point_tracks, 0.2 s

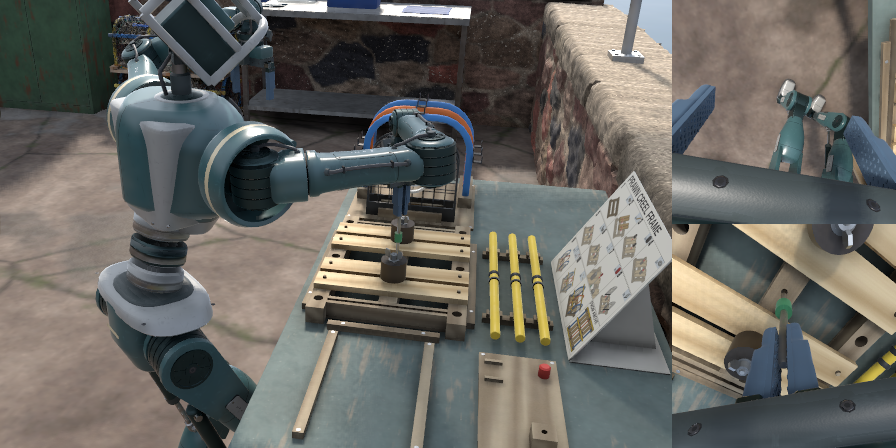R 149 -33 1603, -2 90 43, 82 -23 53, 7. L -218 -348 1815, -1 91 42, 80 27 -54, 110. Base. Camera 826, 2 -90 -43
0: (402.4, 160.0, 1.552)
1: (394.8, 210.0, 1.596)
2: (403.8, 207.4, 1.610)
10: (250.2, 43.9, 1.764)
11: (270.3, 94.4, 1.780)
12: (234.2, 86.4, 1.850)
base: (0.000, 0.000, 0.000)

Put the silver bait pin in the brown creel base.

0: (402.3, 162.2, 1.554)
1: (395.9, 211.7, 1.600)
2: (402.5, 209.7, 1.611)
10: (250.1, 43.9, 1.764)
11: (270.2, 94.5, 1.779)
12: (234.1, 86.4, 1.850)
